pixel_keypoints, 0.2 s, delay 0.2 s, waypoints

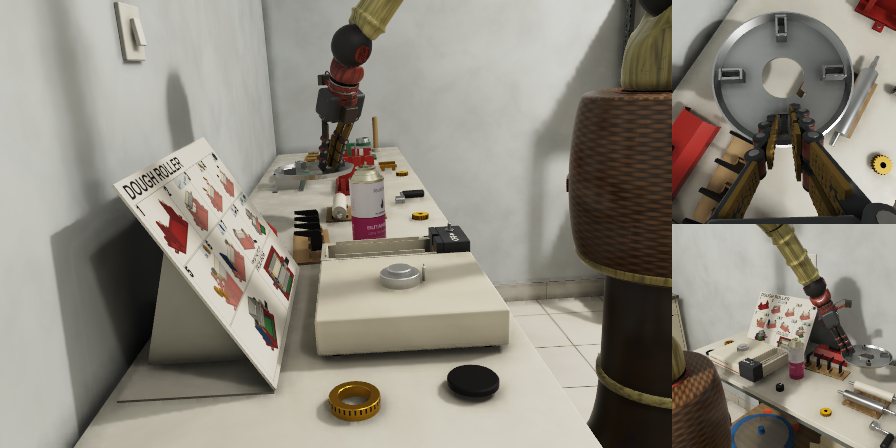R -17 -143 1299, -17 76 63, 85 -21 49, 14. Base. Camera 371, -7 -96 -27

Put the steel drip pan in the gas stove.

R540311459523385463531383459
